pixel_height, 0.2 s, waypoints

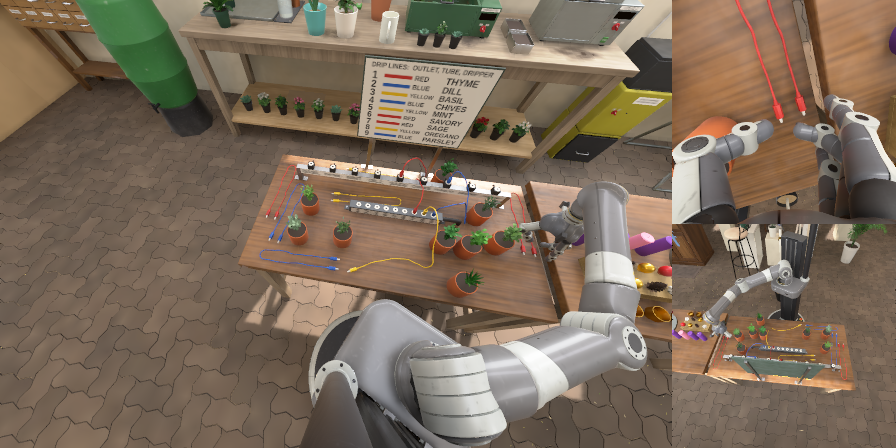R 771 791 357, 8 100 -5, 84 -9 -53, 24, tips 0 -25 159, 30 63 187, 0 22 160, -30 60 190. Base. Head 35 61. Camera 857, 0 87 49, 100 0 0

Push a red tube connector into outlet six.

R534242064495496501499t500501498i500484502m500500500r500484502 B500500500
